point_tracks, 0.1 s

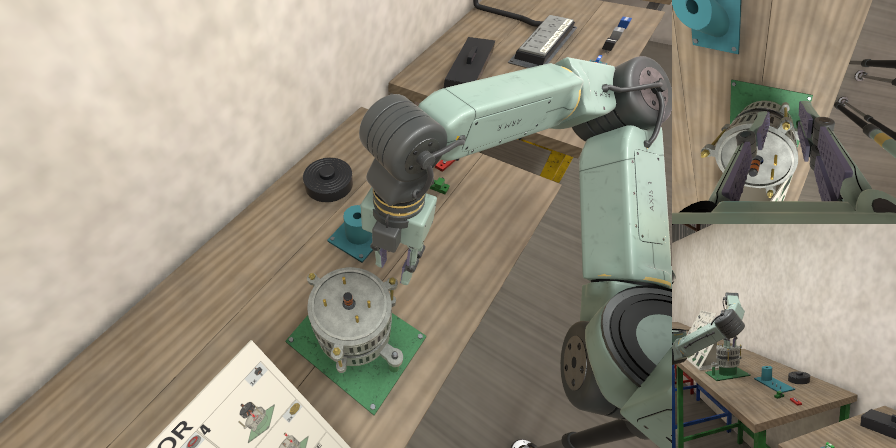R 93 59 578, 10 60 79, 88 32 -36, 35. Base. Camera 700, -10 -60 -79
0: (396.9, 212.9, 0.483)
1: (378.3, 254.8, 0.587)
2: (410.9, 267.3, 0.568)
base: (0.000, 0.000, 0.000)

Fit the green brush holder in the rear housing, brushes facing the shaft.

0: (404.4, 200.4, 0.511)
1: (375.8, 245.3, 0.614)
2: (426.7, 250.8, 0.597)
